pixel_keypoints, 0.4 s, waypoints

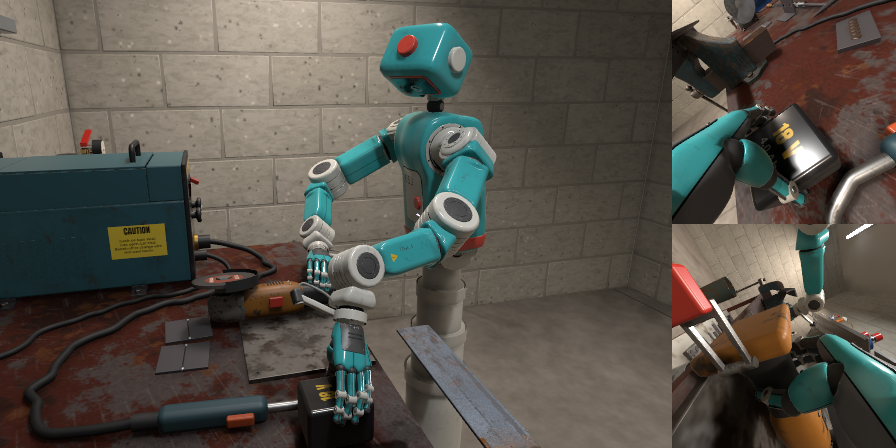R -27 130 946, -10 94 -34, 23 -31 -92, 38, tips 10 8 82, 14 56 83, 3 57 83, -8 58 80, -19 52 72. L -13 213 612, -38 90 22, -29 -34 90, 63, tips -5 5 79, 14 -83 73, 2 -77 80, -8 -85 71, -20 -80 57. Camera 432, 0 -96 -28

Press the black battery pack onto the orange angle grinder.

R491512500483602493487596508t505538483i499477495m500487498r501493499l500499500 L527587483481686481499744485t502482503i500499500m501522501r500500500l500501501
